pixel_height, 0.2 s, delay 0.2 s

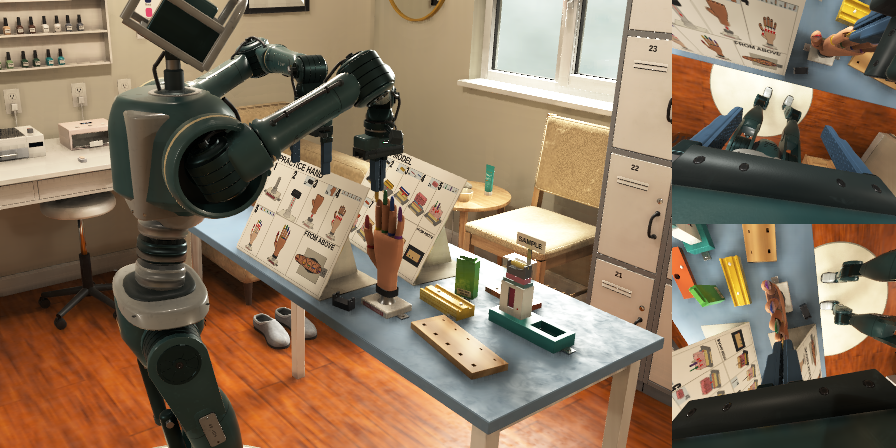R 99 507 1638, 0 100 0, -81 0 -59, 2. L -55 450 1621, 0 100 0, 58 0 -81, 110. Base. Camera 806, 0 35 94, 100 -1 0

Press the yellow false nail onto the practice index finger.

R377185297500500500498 L309162356 B500500500
